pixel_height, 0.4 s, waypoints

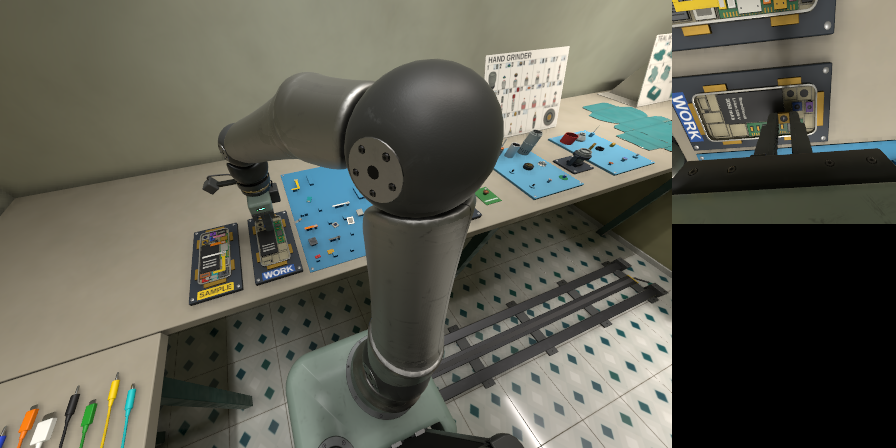R -176 447 383, 1 100 -1, -32 1 95, 13. Camera 485, 0 76 65, 100 0 0

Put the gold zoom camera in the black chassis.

R258223032500500501497
